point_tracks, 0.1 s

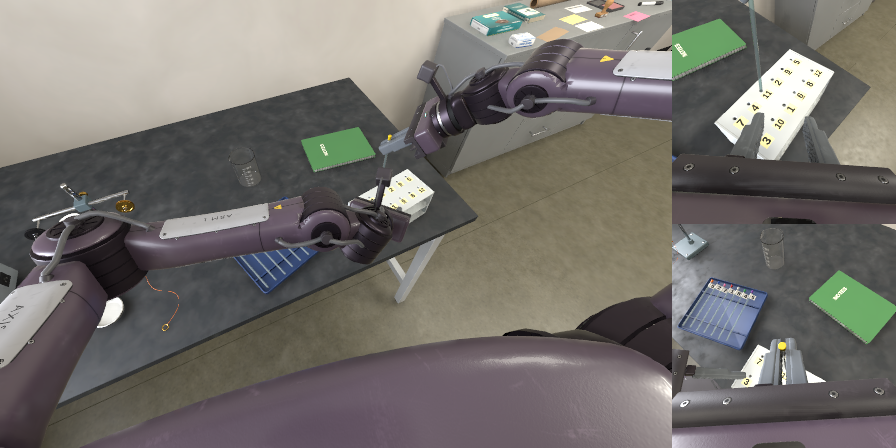R 108 -164 590, -65 17 74, 38 -77 51, 4. L 111 -35 616, 32 -26 91, 91 34 -23, 44. Camera 635, 0 -56 -83
0: (438.6, 120.5, 0.502)
1: (384.3, 149.2, 0.584)
2: (387.5, 142.0, 0.596)
10: (374.6, 221.0, 0.507)
11: (399.1, 212.0, 0.609)
12: (371.5, 202.6, 0.623)

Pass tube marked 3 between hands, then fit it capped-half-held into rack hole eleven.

0: (436.2, 126.7, 0.512)
1: (383.4, 153.3, 0.596)
2: (386.1, 147.3, 0.606)
10: (374.6, 220.9, 0.507)
11: (399.1, 211.9, 0.609)
12: (371.6, 202.6, 0.623)
